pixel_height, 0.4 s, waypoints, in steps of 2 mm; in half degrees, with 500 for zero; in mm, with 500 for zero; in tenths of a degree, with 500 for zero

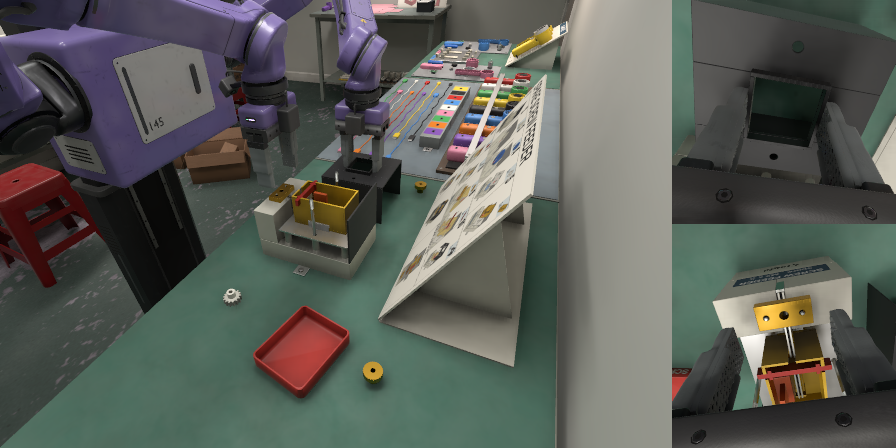R -116 308 579, 0 100 0, 42 0 91, 68. L 37 362 695, 0 100 0, 90 0 -43, 53. Base. Camera 1244, -3 60 80, 100 5 0

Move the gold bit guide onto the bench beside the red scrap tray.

R280188448500501500500 L362162440500500500490 B500500500
